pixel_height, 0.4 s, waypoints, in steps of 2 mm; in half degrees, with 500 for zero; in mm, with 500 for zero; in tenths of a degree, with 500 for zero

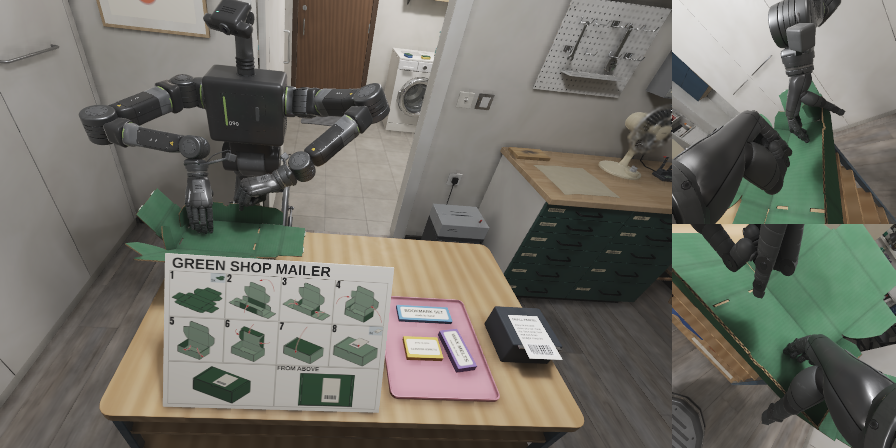R -340 678 864, -4 99 14, 27 15 -95, 94, tips 15 -8 124, 21 100 125, 4 102 126, -12 101 121, -28 100 105. L -222 611 841, -40 90 -16, 84 43 32, 0, tips 21 -44 81, 17 -49 125, 6 -44 74, -10 -40 67, -22 -38 59. Base. Camera 1564, 6 61 79, 99 -10 0

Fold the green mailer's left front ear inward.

R208219436507500502482t500503500i500500500m500489502r500500500l500501500 L268197481495469515500t499500500i500502500m500500500r500500501l500500500 B500500500
